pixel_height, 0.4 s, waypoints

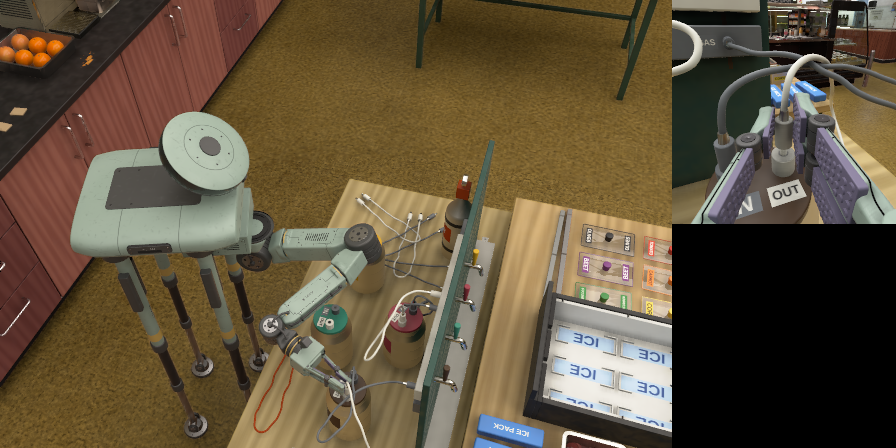R -46 1556 832, 77 8 -63, -63 0 -77, 16. Base. Camera 1822, -3 75 67, 100 4 0

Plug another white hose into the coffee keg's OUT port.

R341383263500500500484
